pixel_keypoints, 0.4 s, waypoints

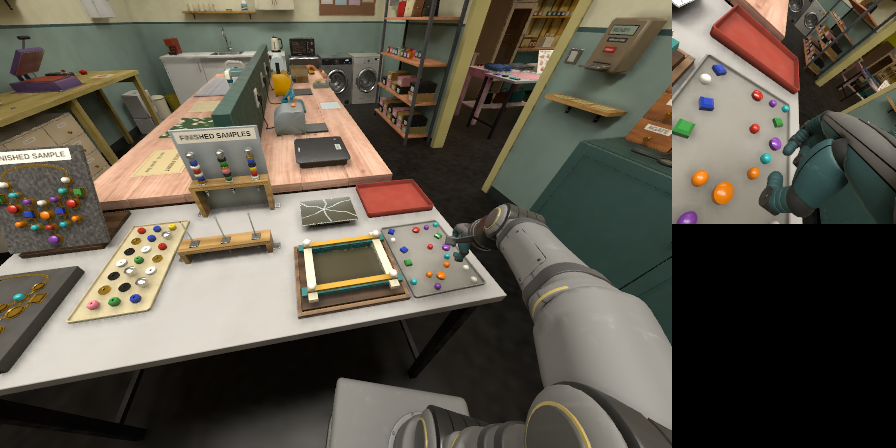R 304 71 576, -1 74 68, 24 -66 72, 13, tips 15 21 90, 14 58 92, 5 37 62. Base. Head 8 42. Camera 528, 0 -74 -68

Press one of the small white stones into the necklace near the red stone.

R650513586630566573630550577i500500500m500500500 B500500500
